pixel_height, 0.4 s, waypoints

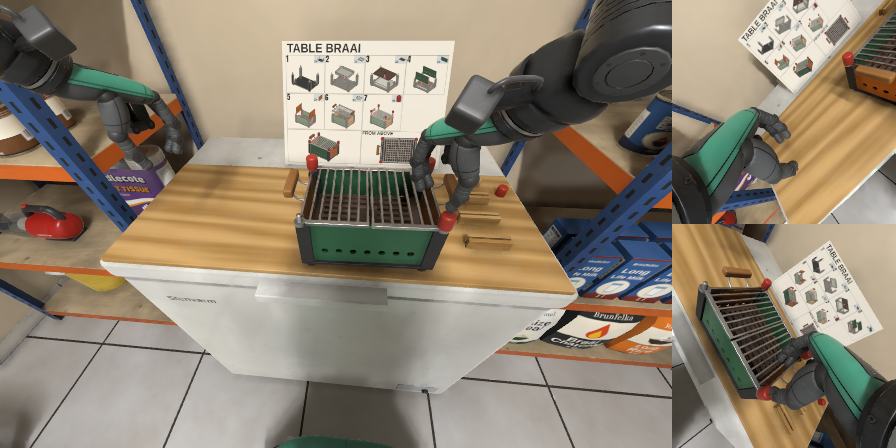R 141 229 283, 8 100 2, -42 2 91, 41, tips 15 18 125, 24 74 125, 7 74 125, -10 41 62, -22 40 57. L -285 207 362, 0 100 -1, -35 -1 -94, 36, tips 15 -21 125, 24 -72 125, 6 -73 126, -10 -40 66, -22 -39 60. Base. Head 5 36. Camera 400, -1 72 70, 100 2 0

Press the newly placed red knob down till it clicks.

R432199152500500500499t500501500i500500500m499500500r500500502l501499502 L158152194500500500499t500500500m500500500r500500499l500500500 B500500500
